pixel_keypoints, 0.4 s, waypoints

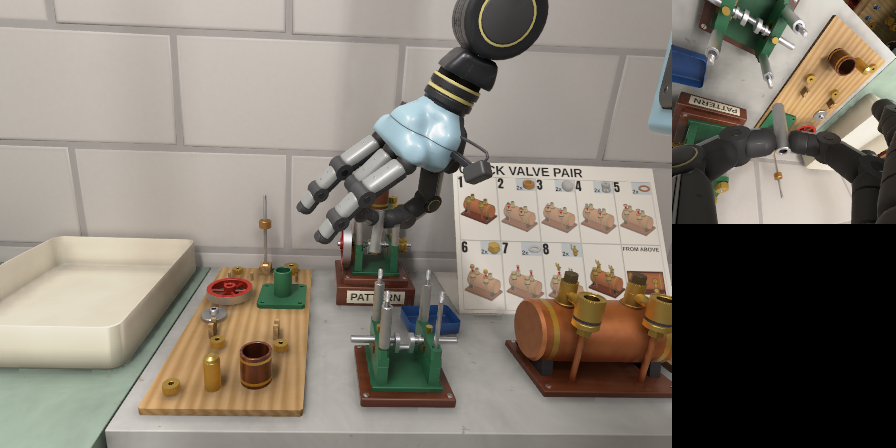R 55 -2 556, -42 79 45, -81 -10 -57, 8, tips 0 -19 157, 30 95 176, 0 13 159, -30 95 176. Base. Camera 376, 4 -96 -29

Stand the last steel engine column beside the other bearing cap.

R658358347606494357594492362t500504498i500500500m500494497r500500500 B500500500
